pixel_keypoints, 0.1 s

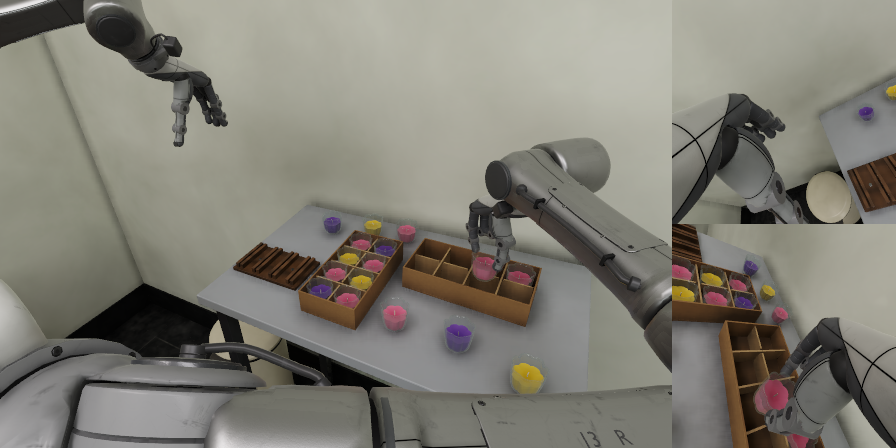R 267 54 710, 6 85 52, -29 -48 83, 29, tips 13 18 134, 16 78 135, 7 48 68, -11 46 60. L -260 -183 767, 6 85 52, -33 51 -80, 104, tips 9 10 133, 25 -112 135, 6 -113 135, -11 -113 131. Base. Camera 1339, -6 -85 -52

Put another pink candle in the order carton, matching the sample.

R656455501652552510641536492t499513499i502486497m500500500r500500500 L350259500346374500384343500 B500500500
